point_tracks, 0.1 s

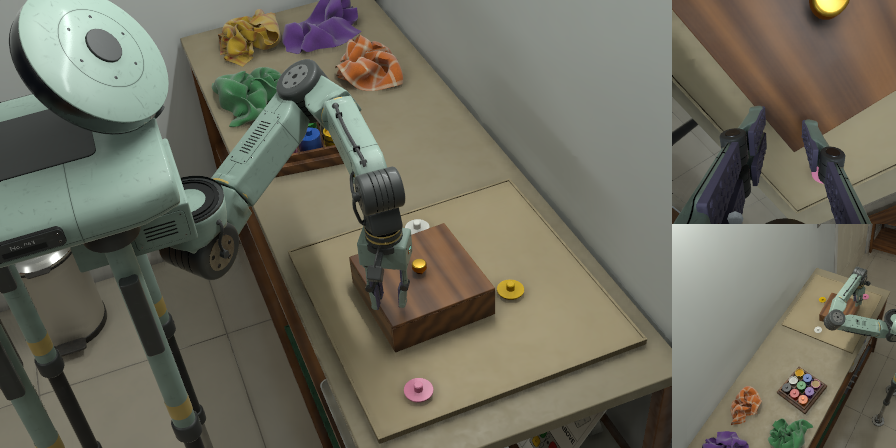R 97 129 1625, 11 74 66, 96 10 -27, 33. Base. Camera 1290, -12 -75 -65
0: (384.1, 246.3, 1.546)
1: (374.4, 293.0, 1.632)
2: (403.3, 296.6, 1.618)
base: (0.000, 0.000, 0.000)

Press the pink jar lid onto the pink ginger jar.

0: (393.7, 267.4, 1.506)
1: (383.7, 314.5, 1.592)
2: (413.4, 318.2, 1.577)
